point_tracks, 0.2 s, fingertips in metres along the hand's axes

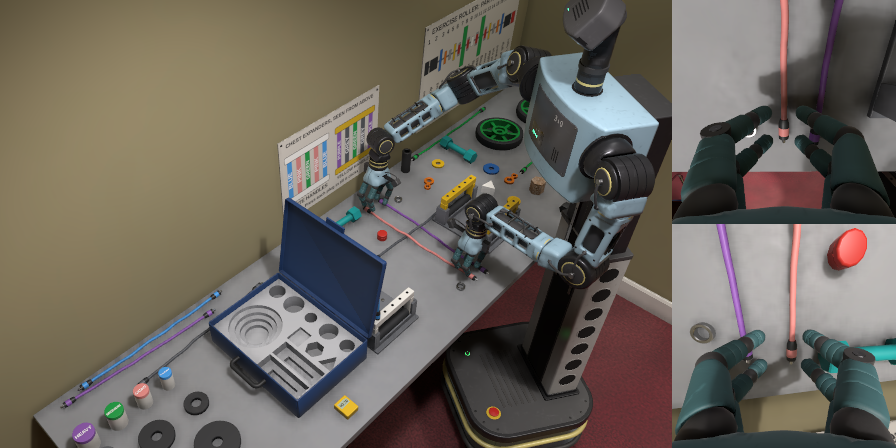R 124 -71 2130, -4 80 60, -72 39 -57, 38, tips 19 -27 131, 19 27 131, -19 28 131, -19 -28 131. L 380 117 1929, -3 71 70, 70 -49 52, 24, tips 19 20 132, 19 -20 131, -19 -20 131, -19 20 131. Base. Camera 1447, 0 -73 -68
0: (376.9, 169.0, 2.058)
1: (380.1, 197.4, 2.147)
2: (367.5, 204.2, 2.114)
3 thumb: (0.019, -0.027, 0.131)
4 index: (0.019, 0.027, 0.131)
5 middle: (-0.019, 0.028, 0.131)
6 ring: (-0.019, -0.028, 0.131)
10: (473.8, 234.5, 1.844)
11: (471.1, 259.6, 1.940)
12: (462.0, 267.4, 1.917)
13 thumb: (0.019, 0.020, 0.132)
14 index: (0.019, -0.020, 0.131)
15 middle: (-0.019, -0.020, 0.131)
16 ring: (-0.019, 0.020, 0.131)
base: (0.000, 0.000, 0.000)

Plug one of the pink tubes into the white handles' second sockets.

0: (376.6, 175.3, 2.072)
1: (379.8, 203.3, 2.161)
2: (367.3, 210.1, 2.128)
10: (472.3, 241.2, 1.861)
11: (469.6, 265.7, 1.957)
12: (460.6, 273.6, 1.934)
15 middle: (-0.019, -0.020, 0.132)
16 ring: (-0.019, 0.021, 0.131)
